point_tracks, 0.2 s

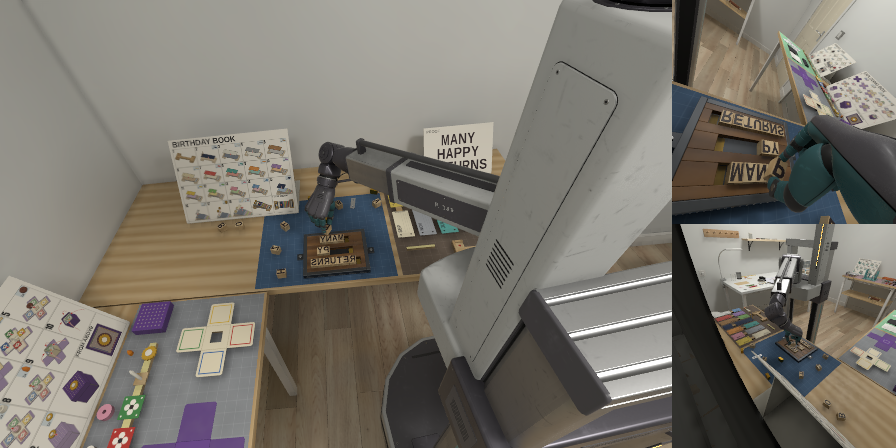R -33 9 1059, 7 69 72, -46 66 -59, 7, tips 15 26 122, 16 63 122, 7 32 70, -8 29 65, -17 31 56. Base. Camera 848, -8 -69 -72
0: (321.2, 198.2, 0.972)
1: (326.8, 223.2, 1.067)
2: (322.9, 228.8, 1.051)
3: (0.015, 0.026, 0.122)
4: (0.016, 0.063, 0.122)
5: (0.007, 0.032, 0.070)
6: (-0.008, 0.029, 0.065)
7: (-0.017, 0.031, 0.056)
base: (0.000, 0.000, 0.000)

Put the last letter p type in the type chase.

0: (324.5, 207.6, 0.957)
1: (329.0, 232.8, 1.050)
2: (327.9, 237.5, 1.036)
3: (0.017, 0.045, 0.116)
4: (0.019, 0.045, 0.117)
6: (-0.008, 0.029, 0.063)
7: (-0.016, 0.031, 0.057)
